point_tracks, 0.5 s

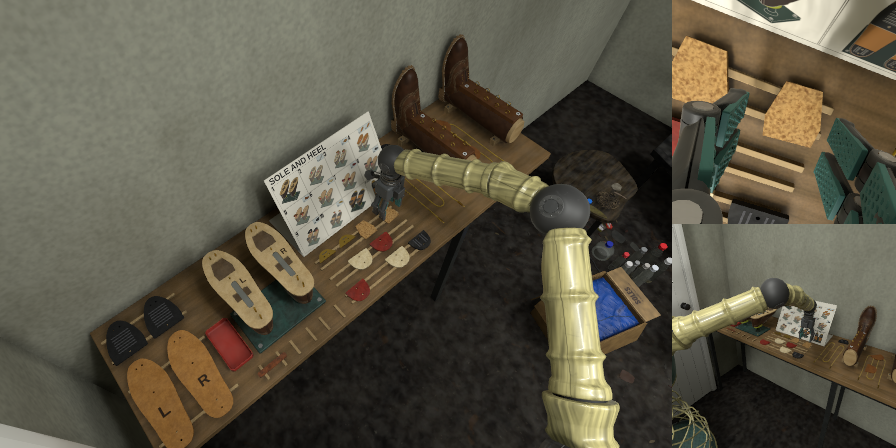R 169 -59 1489, 2 54 84, 71 -60 37, 65. Base. Camera 1299, -3 -54 -84
0: (388.8, 182.9, 1.389)
1: (377.4, 212.9, 1.474)
2: (394.6, 197.8, 1.505)
base: (0.000, 0.000, 0.000)

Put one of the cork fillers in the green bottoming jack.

0: (391.3, 186.4, 1.413)
1: (379.7, 215.5, 1.499)
2: (396.7, 200.5, 1.530)
